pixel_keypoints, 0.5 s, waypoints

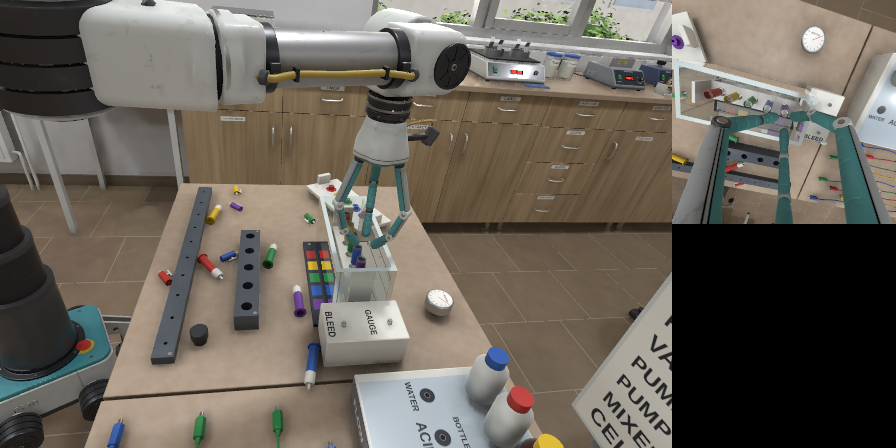R 49 21 643, -10 83 56, -11 54 -83, 21, tips 0 -16 199, 15 9 200, -15 9 200. Base. Camera 526, 10 -83 -55

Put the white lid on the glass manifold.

R537409537529490550522522516t500482501i515509500m485508500 B500500500
